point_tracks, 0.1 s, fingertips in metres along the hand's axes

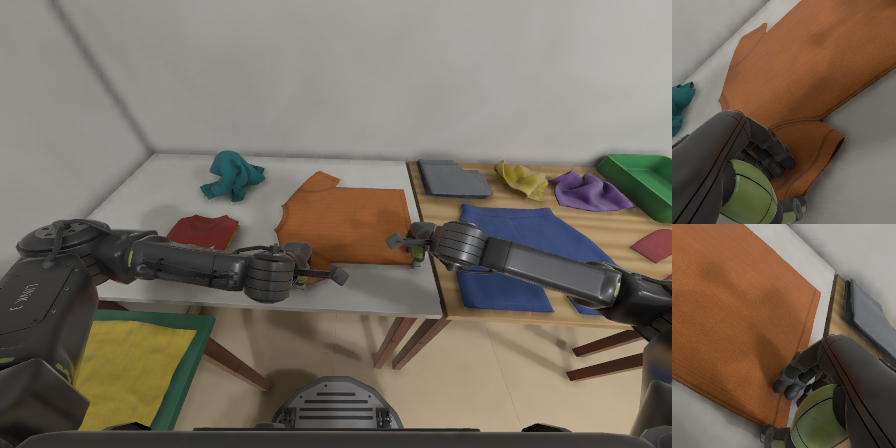R 196 77 601, 0 64 77, 6 -77 64, 32, tips 15 17 124, 21 63 125, 4 64 125, -12 60 122, -28 65 109. L -76 123 561, 1 64 77, -5 77 -64, 26, tips 15 -21 125, 21 -62 125, 4 -62 125, -12 -62 122, -28 -65 109. Base. Camera 1297, 0 -66 -75
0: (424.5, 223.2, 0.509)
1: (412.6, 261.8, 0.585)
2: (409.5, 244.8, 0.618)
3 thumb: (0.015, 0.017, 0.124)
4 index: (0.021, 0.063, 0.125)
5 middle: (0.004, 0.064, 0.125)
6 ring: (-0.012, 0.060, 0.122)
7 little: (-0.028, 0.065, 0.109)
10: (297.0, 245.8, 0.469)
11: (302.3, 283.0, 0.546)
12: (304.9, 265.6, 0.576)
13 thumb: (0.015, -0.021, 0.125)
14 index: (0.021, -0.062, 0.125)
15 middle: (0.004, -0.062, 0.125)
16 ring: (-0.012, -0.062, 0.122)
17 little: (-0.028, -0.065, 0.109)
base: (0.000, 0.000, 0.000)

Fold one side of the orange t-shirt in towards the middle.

0: (423.8, 223.5, 0.514)
1: (412.0, 260.9, 0.591)
2: (409.3, 245.7, 0.621)
3 thumb: (0.015, 0.018, 0.124)
4 index: (0.021, 0.058, 0.125)
5 middle: (0.004, 0.059, 0.125)
6 ring: (-0.012, 0.054, 0.122)
7 little: (-0.028, 0.060, 0.109)
10: (297.2, 245.6, 0.474)
11: (302.7, 280.1, 0.555)
12: (304.6, 267.3, 0.577)
13 thumb: (0.015, -0.029, 0.124)
14 index: (0.021, -0.057, 0.125)
15 middle: (0.004, -0.057, 0.125)
16 ring: (-0.012, -0.057, 0.122)
17 little: (-0.028, -0.060, 0.109)
